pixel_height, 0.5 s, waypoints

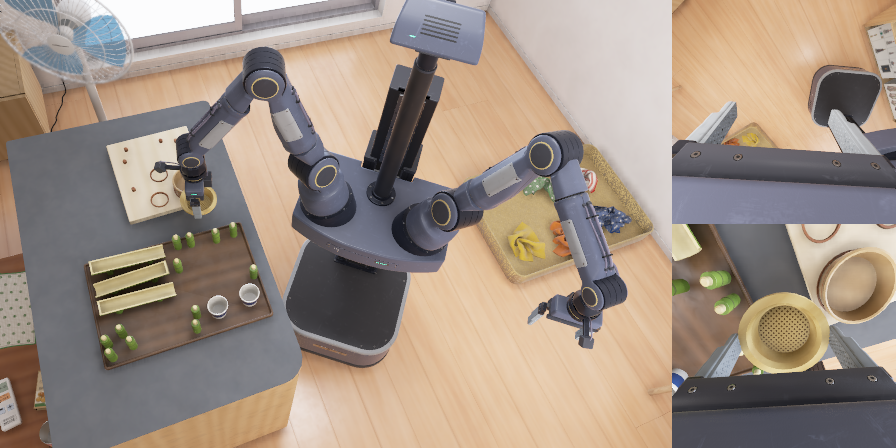R -234 1387 862, 0 100 -1, -9 1 100, 102. L 688 1235 460, 0 100 0, -96 0 28, 110. Camera 1509, 10 86 50, 99 -12 0

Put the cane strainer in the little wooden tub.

R189172106501503500490 L554326275500499500500
